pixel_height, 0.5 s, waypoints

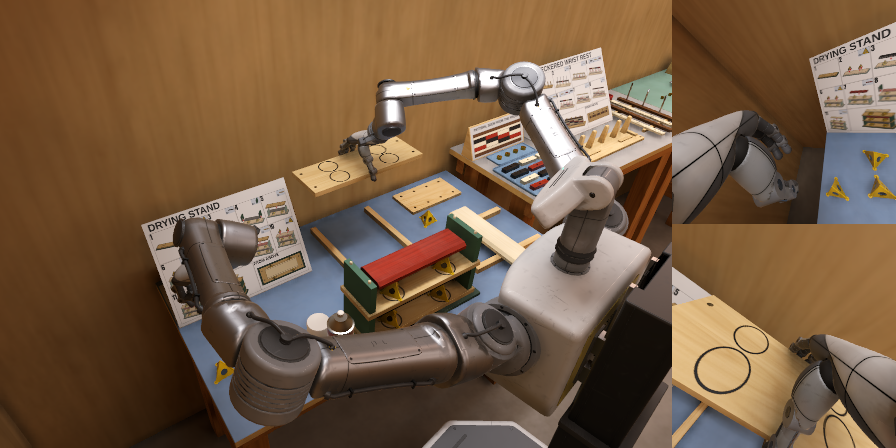R 61 799 1278, -2 100 2, -54 -3 84, 104, tips 8 -15 129, 28 127 126, 9 126 128, -14 127 122. L -288 802 750, 1 100 0, 96 -1 -30, 39, tips 14 -23 134, 26 -78 135, 7 -79 135, -10 -43 71. Base. Camera 1085, 0 62 78, 100 1 0

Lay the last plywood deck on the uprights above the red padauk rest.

R384197280500500500500t498532505i499484506m499489502r499498501 L203300283500500500499t500500500m500500500r500500500 B500500500
